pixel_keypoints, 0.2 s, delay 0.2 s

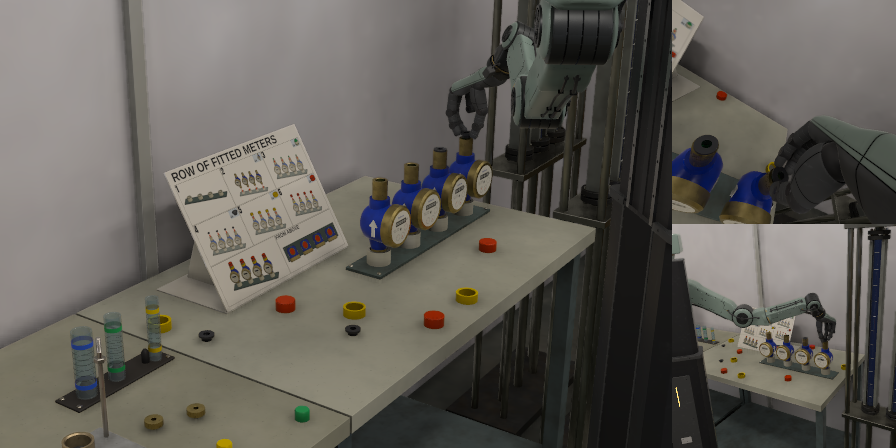R 310 -224 2544, -1 93 38, -70 -28 66, 21, tips 20 35 149, 30 76 150, 8 76 150, -13 51 67. Base. Camera 941, 0 -93 -37

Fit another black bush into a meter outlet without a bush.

R632288501633363503624359499t501510498i500495499m500496499r500500500 B500500500
